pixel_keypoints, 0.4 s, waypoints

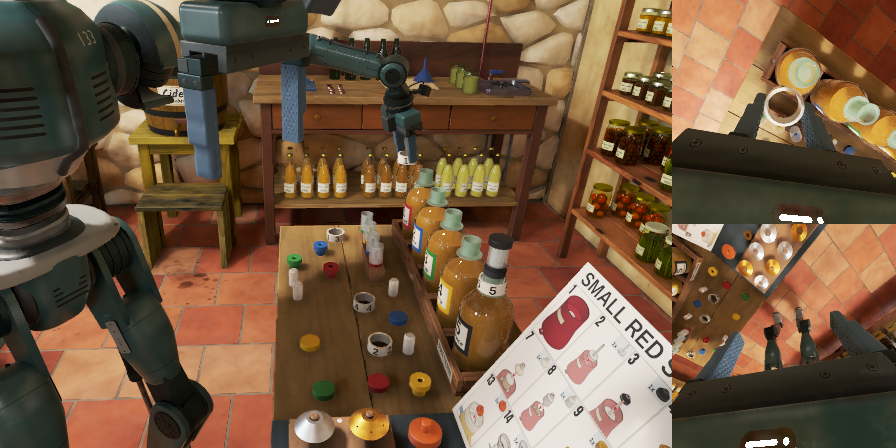R -74 -73 464, -3 89 45, -51 38 -77, 110. L 174 -173 1254, 21 81 54, 40 44 -81, 46. Base. Camera 655, 3 -89 -45

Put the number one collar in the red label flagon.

R412167500 L581324498594398501582387496 B500500500
